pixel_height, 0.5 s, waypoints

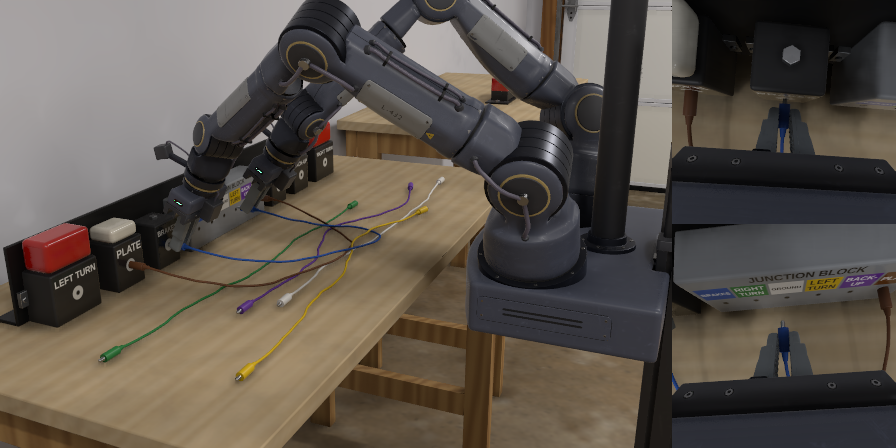R -176 457 1448, -51 83 25, 44 0 90, 12. L -289 481 1313, -41 89 20, 43 0 90, 12. Base. Camera 530, -1 33 95, 100 2 0

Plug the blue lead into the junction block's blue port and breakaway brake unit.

R249204073500500500488 L175239051500500501488 B500500500
